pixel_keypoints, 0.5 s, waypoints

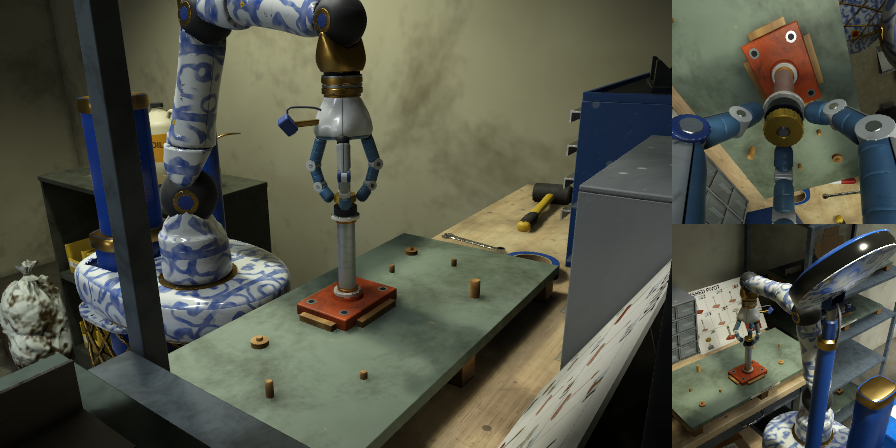R 14 -44 871, 3 95 31, 2 -31 95, 41, tips 0 -28 147, 25 14 147, -25 14 147. Base. Camera 477, -3 -95 -31

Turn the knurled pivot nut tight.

R506337500508462506508450494t500506500i496498500m504498500
